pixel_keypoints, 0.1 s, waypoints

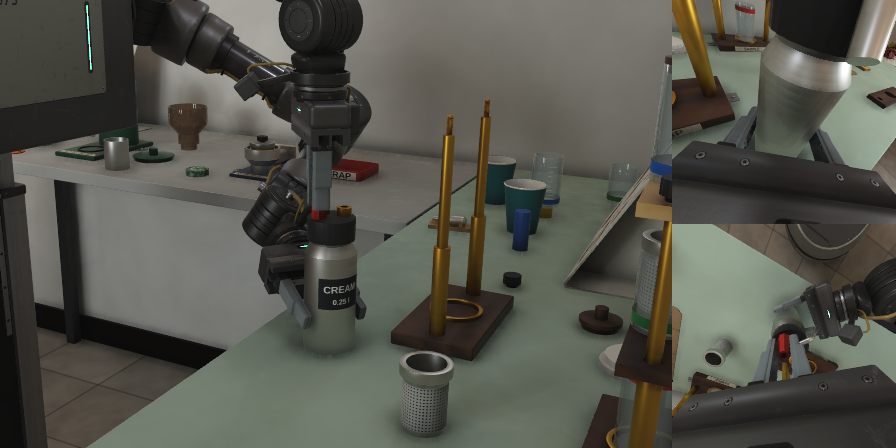R -21 -32 991, -2 96 29, -25 -28 93, 17. L -6 112 1037, 40 58 -71, -90 10 -42, 66. Camera 454, 2 -96 -29

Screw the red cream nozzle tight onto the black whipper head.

R484310500481462507483455492 L460544500467637502520623498
